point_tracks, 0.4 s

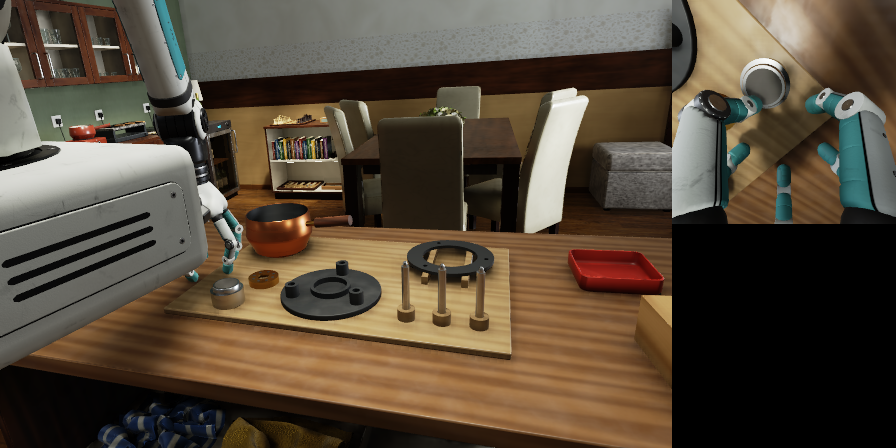R -236 69 827, 7 94 33, -86 -11 50, 84, tips 0 -50 147, 47 -15 147, 29 40 146, -29 40 146, -48 -15 147. Base. Camera 393, -7 -94 -32
0: (194.3, 197.8, 0.788)
1: (226.6, 265.3, 0.801)
2: (186.0, 256.7, 0.853)
3: (0.000, -0.050, 0.147)
4: (0.047, -0.015, 0.147)
5: (0.029, 0.040, 0.146)
6: (-0.029, 0.040, 0.146)
7: (-0.048, -0.015, 0.147)
base: (0.000, 0.000, 0.000)

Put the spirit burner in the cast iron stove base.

0: (195.4, 197.8, 0.783)
1: (227.8, 265.8, 0.796)
2: (187.0, 257.0, 0.848)
4: (0.047, -0.016, 0.147)
5: (0.030, 0.040, 0.147)
6: (-0.029, 0.040, 0.147)
